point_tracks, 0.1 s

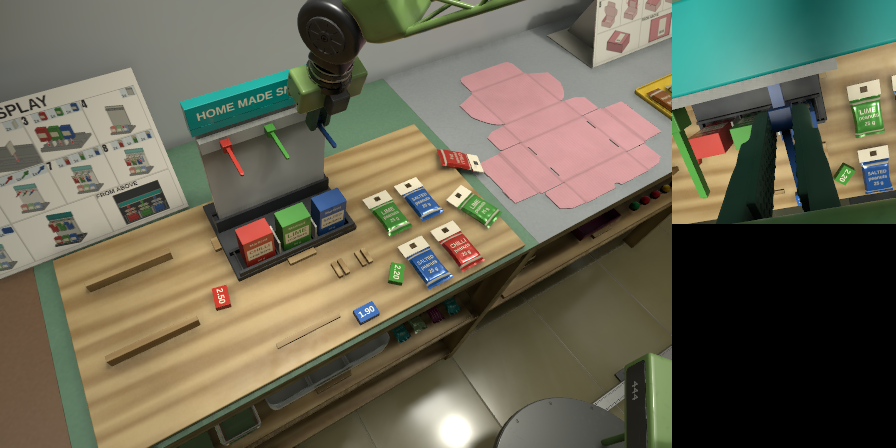R -34 -173 779, -17 37 91, 87 -38 32, 15. Base. Camera 806, 5 -57 -82
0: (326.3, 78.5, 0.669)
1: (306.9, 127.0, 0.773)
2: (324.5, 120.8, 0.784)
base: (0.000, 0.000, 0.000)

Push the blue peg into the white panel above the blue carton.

0: (324.7, 76.4, 0.672)
1: (309.2, 123.6, 0.779)
2: (319.3, 120.0, 0.785)
